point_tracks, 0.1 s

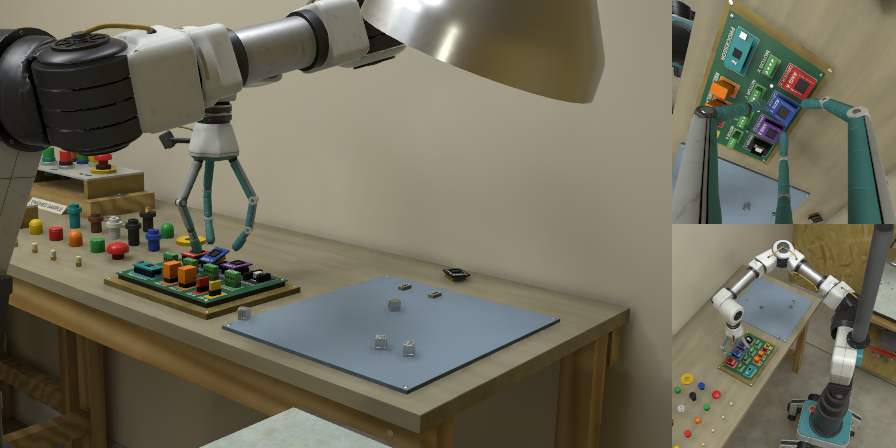R -203 31 1497, -2 97 22, 67 -15 73, 60, tips 0 -36 200, 32 18 199, -32 18 199. Base. Camera 418, 2 -98 -22
0: (213.2, 171.0, 1.471)
1: (195.4, 245.7, 1.468)
2: (231.8, 237.7, 1.526)
3: (0.000, -0.036, 0.200)
4: (0.032, 0.018, 0.199)
5: (-0.032, 0.018, 0.199)
base: (0.000, 0.000, 0.000)

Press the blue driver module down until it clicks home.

0: (213.5, 171.1, 1.471)
1: (195.9, 245.8, 1.468)
2: (232.5, 237.9, 1.526)
4: (0.031, 0.018, 0.199)
